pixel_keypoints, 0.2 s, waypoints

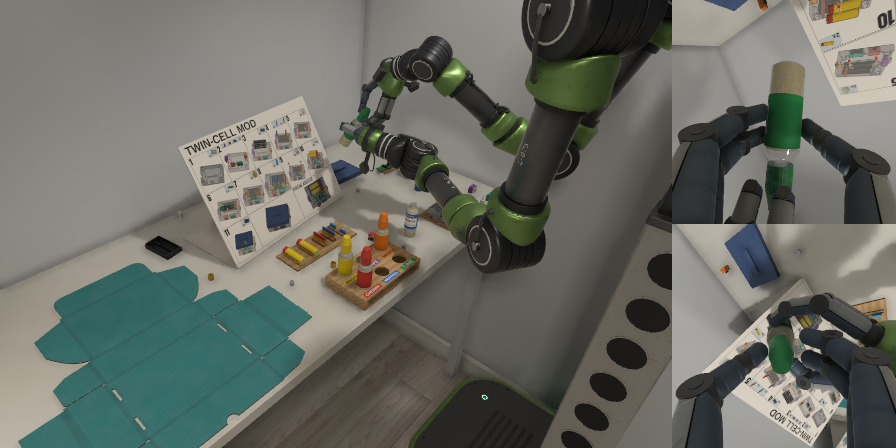R 77 -279 1224, -47 60 64, 34 80 -50, 29, tips 0 -24 145, 12 23 147, -12 23 146. L 49 -249 1257, -36 -40 84, -87 -20 -46, 24, tips 0 21 145, 12 -21 146, -12 -20 146. Base. Camera 1545, 3 -82 -57

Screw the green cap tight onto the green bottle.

R556279499522323493537346507t500500500i500500500m500500500 L528368490513353504523360494t500481493i500516494m500517493 B500499500
